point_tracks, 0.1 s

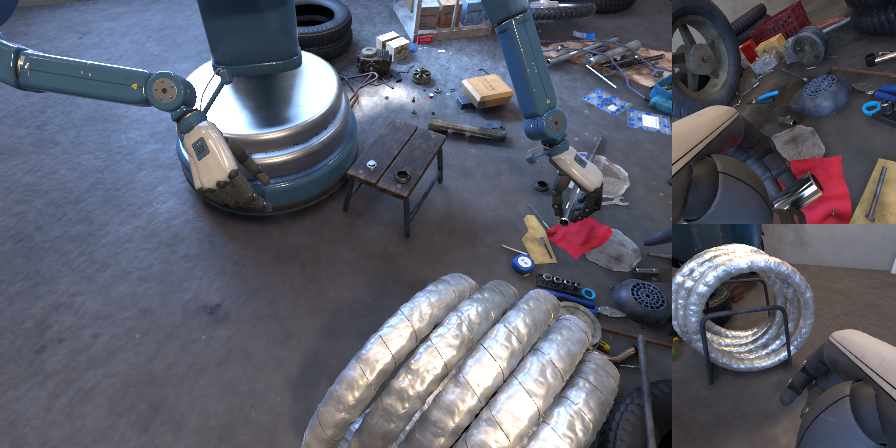R -162 -72 927, 57 47 67, 15 74 -66, 39, tips 21 24 176, 21 108 178, 9 61 105, -14 57 94, -30 55 84. L 682 -33 1212, 9 75 65, -81 -33 49, 23, tips 21 -45 178, 30 -89 178, 6 -90 178, -18 -89 172, -39 -86 155. Camera 1002, -3 -64 -77
0: (222.6, 160.4, 0.847)
1: (262.5, 182.2, 0.946)
2: (263.4, 200.3, 0.908)
3: (0.021, 0.024, 0.176)
4: (0.021, 0.108, 0.178)
5: (0.009, 0.061, 0.105)
6: (-0.014, 0.057, 0.094)
7: (-0.030, 0.055, 0.084)
10: (578.6, 178.2, 1.134)
11: (558.8, 209.5, 1.223)
12: (574.6, 214.0, 1.202)
13: (0.021, -0.045, 0.178)
14: (0.030, -0.089, 0.178)
15: (0.006, -0.090, 0.178)
16: (-0.018, -0.089, 0.172)
17: (-0.039, -0.086, 0.155)

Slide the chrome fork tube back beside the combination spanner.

0: (222.5, 160.4, 0.847)
1: (262.5, 182.1, 0.947)
2: (263.4, 200.3, 0.908)
4: (0.021, 0.108, 0.179)
6: (-0.014, 0.058, 0.093)
7: (-0.030, 0.056, 0.084)
10: (582.5, 185.2, 1.134)
11: (566.0, 216.2, 1.221)
12: (576.6, 218.9, 1.208)
13: (0.025, -0.078, 0.167)
14: (0.029, -0.070, 0.172)
15: (0.006, -0.081, 0.174)
16: (-0.018, -0.087, 0.172)
